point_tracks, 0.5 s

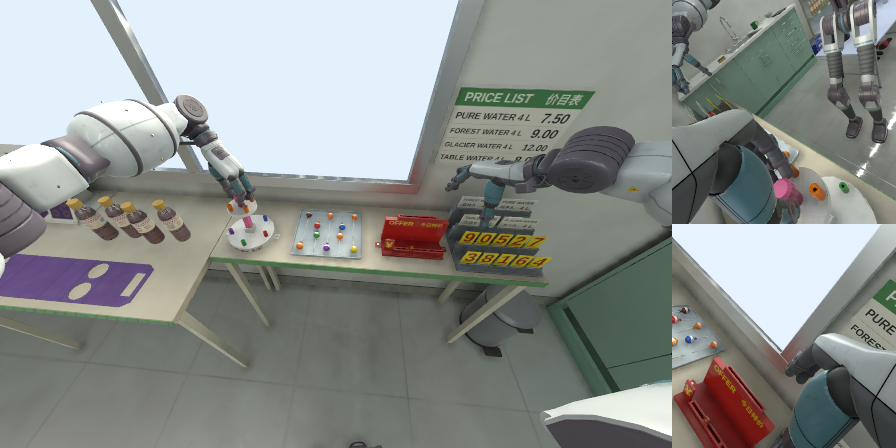R 360 -56 613, -3 60 80, -30 -77 57, 119, tips 21 -14 152, 30 130 154, 6 130 154. L -322 -92 730, 0 68 73, -87 -37 34, 26, tips 22 -34 153, 30 -80 155, 5 -81 154. Base. Camera 678, 0 -68 -74
0: (492.4, 167.3, 0.517)
1: (483.5, 221.8, 0.573)
2: (451.5, 185.3, 0.652)
3: (0.021, -0.014, 0.152)
4: (0.030, 0.130, 0.154)
5: (0.006, 0.130, 0.154)
10: (222.7, 162.4, 0.642)
11: (231.2, 192.5, 0.738)
12: (241.4, 197.0, 0.722)
13: (0.022, -0.034, 0.153)
14: (0.030, -0.080, 0.155)
15: (0.005, -0.081, 0.154)
base: (0.000, 0.000, 0.000)

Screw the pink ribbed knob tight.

0: (492.5, 167.2, 0.516)
1: (483.6, 221.8, 0.573)
2: (451.5, 185.2, 0.652)
5: (0.006, 0.130, 0.155)
10: (222.4, 162.4, 0.642)
11: (226.8, 197.4, 0.721)
12: (245.3, 192.1, 0.739)
13: (0.022, -0.029, 0.153)
14: (0.030, -0.087, 0.155)
15: (0.005, -0.087, 0.154)
